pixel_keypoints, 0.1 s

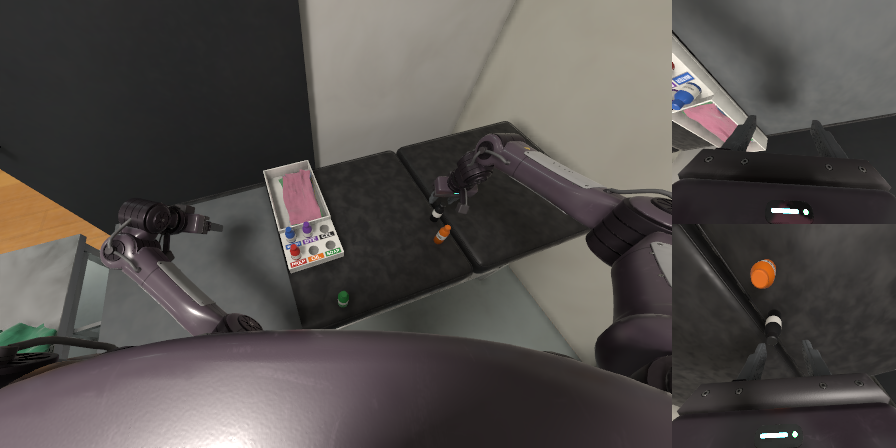R 353 -81 808, 2 29 96, -100 -4 3, 51. L -384 9 705, 4 12 99, -100 -8 5, 78. Base. Camera 779, 0 -52 -85

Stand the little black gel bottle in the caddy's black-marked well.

R622444528616467524595465525 L340495500 B500500500
